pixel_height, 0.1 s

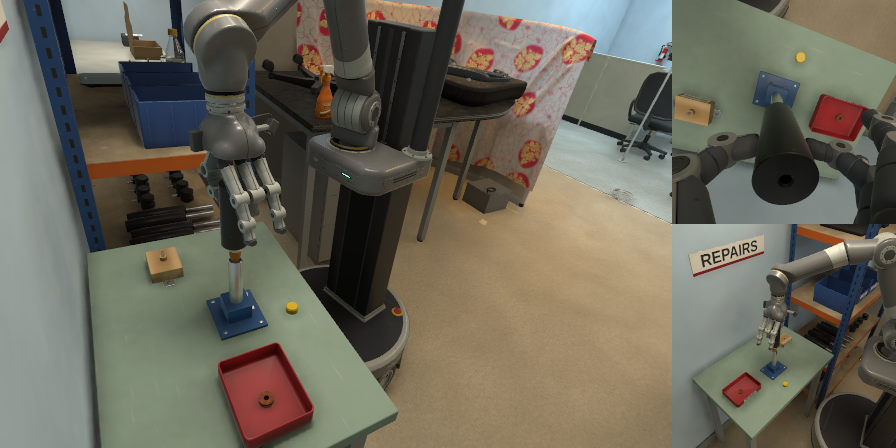R -143 370 614, 6 100 -5, 70 -8 -71, 42, tips 0 -36 159, 30 94 176, 0 30 160, -30 95 176. Camera 639, 6 53 85, 99 -12 0

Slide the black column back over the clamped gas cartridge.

R234218248500500500485t500518492i500500500m500473486r500500500
